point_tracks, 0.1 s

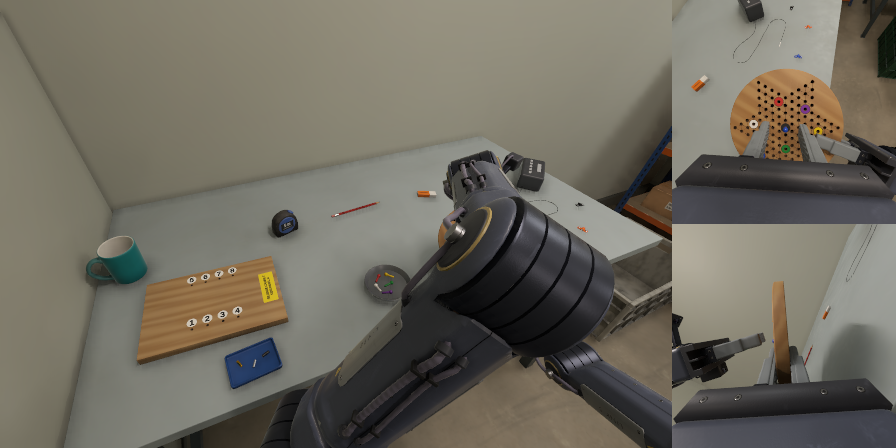R 356 81 702, -27 -75 61, 33 53 78, 15. L 324 2 701, 46 35 82, 52 64 -57, 41. Camera 1423, 0 -77 -64
0: (534.9, 310.6, 0.628)
1: (499.9, 256.6, 0.688)
2: (498.7, 263.6, 0.715)
10: (479.6, 201.4, 0.603)
11: (496.2, 233.1, 0.683)
12: (474.0, 215.0, 0.718)

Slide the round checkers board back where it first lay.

0: (544.8, 324.2, 0.631)
1: (509.8, 271.5, 0.702)
2: (508.1, 276.1, 0.717)
10: (488.4, 216.9, 0.621)
11: (507.8, 245.8, 0.697)
12: (484.5, 228.0, 0.734)
